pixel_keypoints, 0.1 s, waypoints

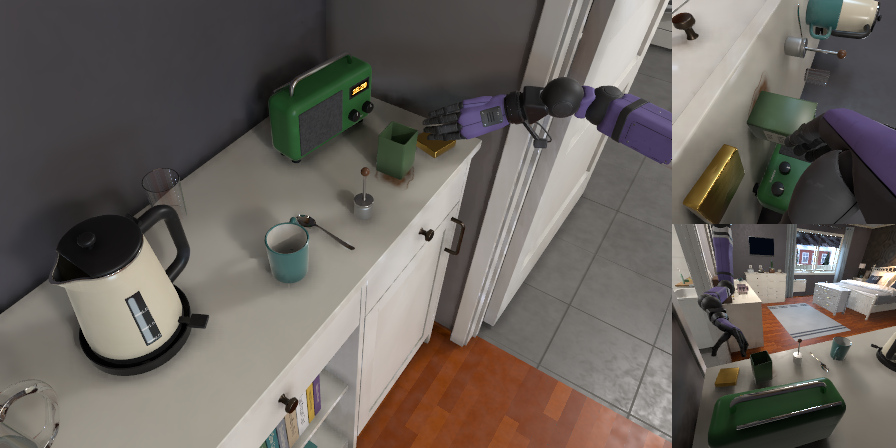R 248 -212 1188, -44 -14 89, -85 39 -36, 93, tips 15 -8 122, 21 102 120, 4 103 123, -13 104 120, -28 100 99. Base. Camera 800, 0 -69 -73

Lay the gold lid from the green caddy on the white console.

R655350488635339488597364490t500498500i500502499m500503500r500502500l500502499 B500500500
